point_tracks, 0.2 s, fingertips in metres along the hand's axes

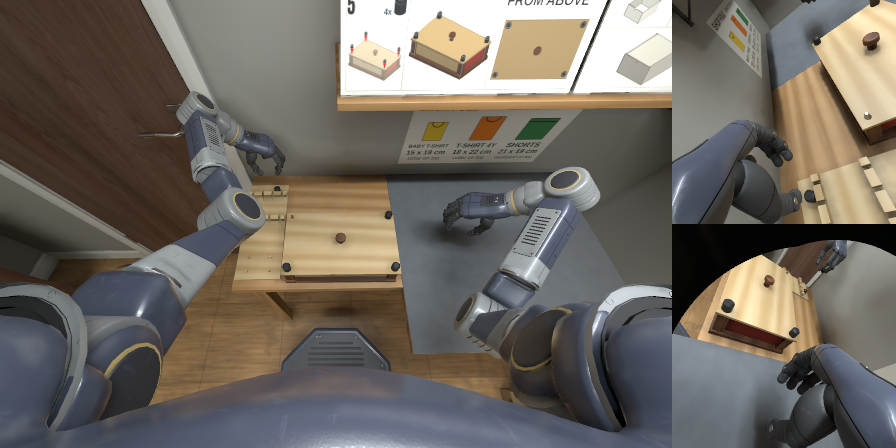R 337 12 656, 0 50 87, -92 -33 19, 42, tips 15 18 124, 21 75 126, 4 76 126, -13 76 122, -27 78 110. L -208 -166 748, 0 50 87, -97 20 -12, 35, tips 15 -22 124, 24 -71 125, 6 -72 125, -10 -40 66, -22 -39 60. Base. Head 0 60. Camera 724, 0 -50 -87
0: (483.1, 202.2, 0.552)
1: (471.4, 231.5, 0.650)
2: (447.8, 223.7, 0.662)
3 thumb: (0.015, 0.018, 0.124)
4 index: (0.021, 0.075, 0.126)
5 middle: (0.004, 0.076, 0.126)
6 ring: (-0.013, 0.076, 0.122)
7 little: (-0.027, 0.078, 0.110)
10: (256.9, 138.2, 0.644)
11: (258.7, 170.9, 0.745)
12: (276.6, 167.8, 0.752)
13 thumb: (0.015, -0.022, 0.124)
14 index: (0.024, -0.071, 0.125)
15 middle: (0.006, -0.072, 0.125)
16 ring: (-0.010, -0.040, 0.066)
17 little: (-0.022, -0.039, 0.060)
base: (0.000, 0.000, 0.000)
head: (0.001, 1.048)

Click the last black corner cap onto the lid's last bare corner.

0: (483.0, 202.2, 0.552)
1: (471.4, 231.5, 0.650)
2: (447.8, 223.7, 0.662)
5 middle: (0.004, 0.075, 0.126)
6 ring: (-0.013, 0.075, 0.122)
10: (256.4, 132.1, 0.656)
11: (258.2, 164.6, 0.758)
12: (276.0, 162.2, 0.763)
16 ring: (-0.010, -0.041, 0.066)
17 little: (-0.021, -0.039, 0.059)
